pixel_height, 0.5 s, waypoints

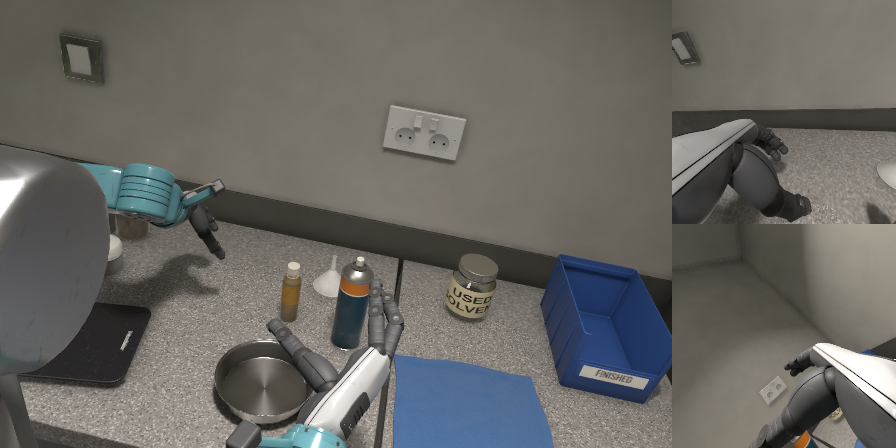R 42 383 454, -33 -13 93, 90 -33 27, 96, tips 15 -12 123, 21 106 124, 4 106 125. L -143 539 796, 49 85 20, 38 0 -93, 65, tips 15 -7 125, 21 -87 126, 4 -87 125. Camera 662, 7 52 85, 99 -13 0

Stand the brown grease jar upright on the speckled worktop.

R327309279500500500500 L134202123501470498531t500516499i500484499m500484500
